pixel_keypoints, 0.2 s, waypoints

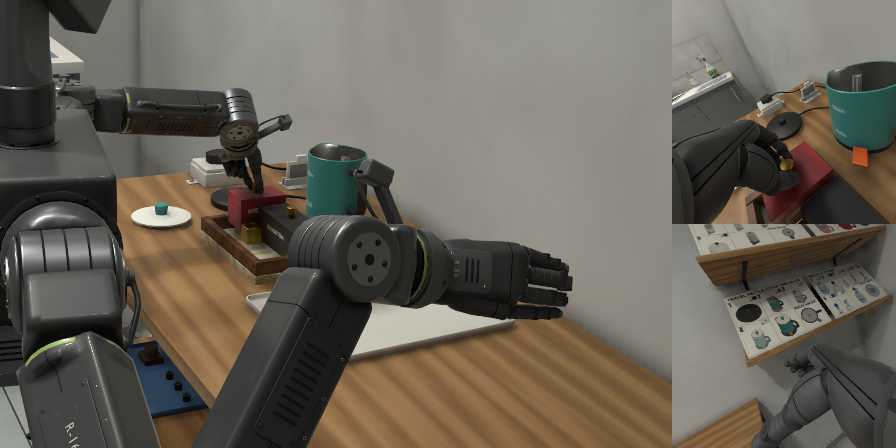R 153 43 1014, 31 15 94, 95 2 -32, 81, tips 13 -10 103, 18 89 104, 3 90 105, -11 90 102, -24 88 86. L -140 -70 2004, 25 85 47, 33 38 -87, 11, tips 13 -28 105, 18 -53 104, 2 -50 103, -8 -34 55, -18 -33 50. Base. Camera 724, 5 -94 -34

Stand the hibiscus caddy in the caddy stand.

R642544500613567500723573500 L402359502423451505420445500t500489497i499507498m500505497r500500500l501500500 B500500500
